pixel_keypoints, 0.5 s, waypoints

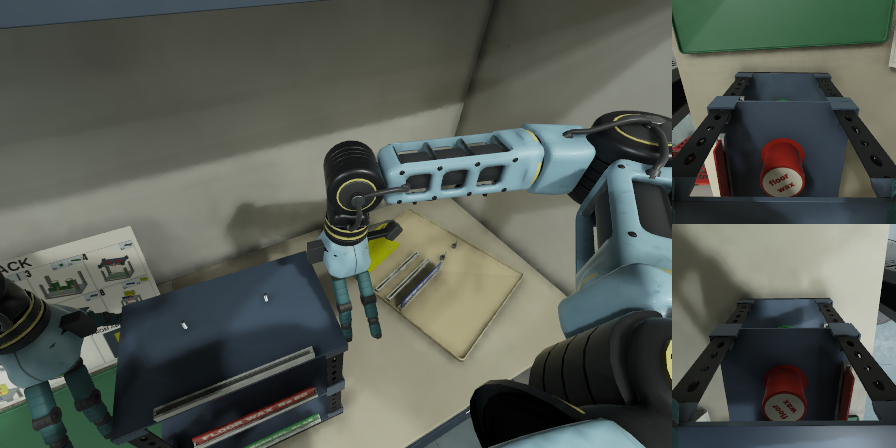R 3 108 513, -8 73 67, 38 65 -66, 112, tips 19 -92 115, 19 95 112, -19 79 124, -19 -76 127. L -316 200 417, 7 69 72, -39 -65 66, 112, tips 19 92 115, 19 -92 115, -19 -78 126, -19 78 126. Base. Head -32 44. Camera 1613, 0 -72 -70

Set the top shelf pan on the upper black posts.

R504526499483557499514652500t500500500i500500500m500500499r500500500 L206661510277656508268796510t500499501i500500500m500498499r500503498 B500500500
